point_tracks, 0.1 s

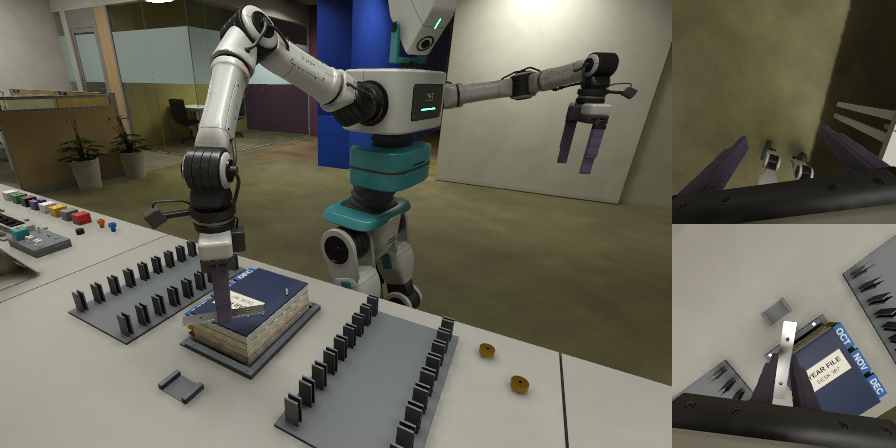R -200 156 629, -3 92 39, -30 -38 88, 21. L 683 -173 1009, -1 93 38, -14 37 -92, 128. Base. Camera 512, 1 -93 -38
0: (216.7, 250.5, 0.582)
1: (223.6, 317.0, 0.611)
2: (223.1, 303.4, 0.647)
10: (584.0, 119.7, 0.964)
11: (585.5, 168.9, 0.941)
12: (560.8, 157.8, 1.077)
base: (0.000, 0.000, 0.000)

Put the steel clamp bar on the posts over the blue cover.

0: (230.1, 243.1, 0.597)
1: (237.3, 304.6, 0.636)
2: (234.9, 298.7, 0.652)
10: (583.9, 119.7, 0.964)
11: (585.4, 168.8, 0.941)
12: (560.7, 157.7, 1.077)
